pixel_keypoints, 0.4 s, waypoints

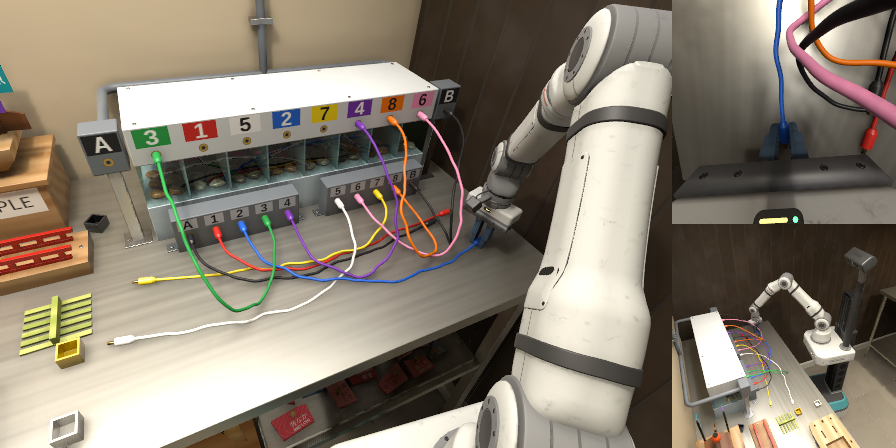R 342 40 910, -7 75 65, -64 -54 55, 13. Base. Camera 615, 7 -75 -65

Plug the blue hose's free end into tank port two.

R646489341632558360624551351
